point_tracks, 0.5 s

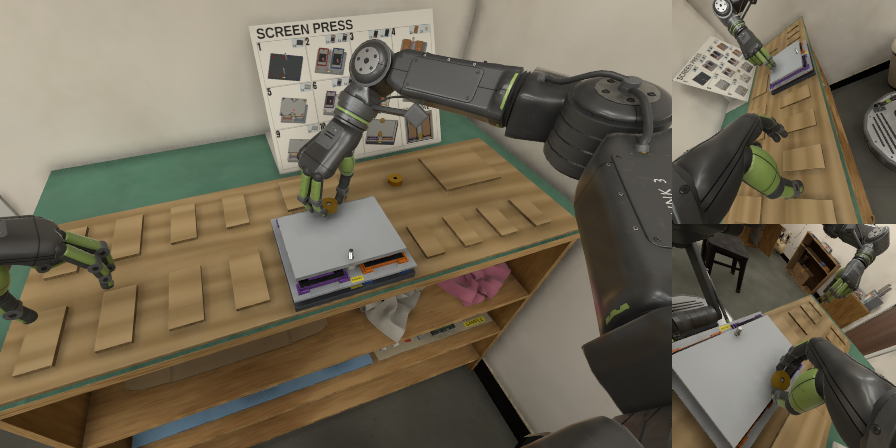R -11 -37 575, 0 70 71, -78 45 -44, 25, tips 15 27 124, 24 68 125, 7 68 125, -10 43 56, -22 41 51. L -338 89 414, 0 70 72, -77 46 -45, 70, tips 15 -5 125, 24 -89 125, 6 -90 125, -10 -40 66, -22 -39 59. Base. Head -19 46. Camera 466, 0 -69 -72
0: (327.3, 141.2, 0.489)
1: (338.7, 196.2, 0.585)
2: (318.4, 207.2, 0.565)
3: (0.015, 0.027, 0.124)
4: (0.024, 0.068, 0.125)
5: (0.007, 0.068, 0.125)
6: (-0.010, 0.043, 0.056)
7: (-0.022, 0.041, 0.051)
10: (-5.3, 228.0, 0.328)
11: (22.8, 314.4, 0.394)
12: (104.1, 274.8, 0.434)
13: (0.015, -0.005, 0.125)
14: (0.024, -0.089, 0.125)
15: (0.006, -0.090, 0.125)
16: (-0.010, -0.040, 0.066)
17: (-0.022, -0.039, 0.059)
base: (0.000, 0.000, 0.000)
head: (-0.330, 0.801)

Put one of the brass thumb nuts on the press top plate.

0: (327.5, 141.4, 0.489)
1: (343.2, 194.1, 0.589)
2: (313.8, 209.9, 0.560)
3: (0.015, 0.017, 0.124)
4: (0.024, 0.077, 0.125)
5: (0.007, 0.077, 0.125)
6: (-0.010, 0.041, 0.060)
7: (-0.022, 0.040, 0.054)
10: (-4.9, 227.9, 0.328)
11: (23.1, 314.3, 0.394)
12: (104.3, 274.7, 0.434)
13: (0.015, -0.005, 0.124)
15: (0.007, -0.090, 0.125)
16: (-0.010, -0.040, 0.065)
17: (-0.021, -0.039, 0.059)
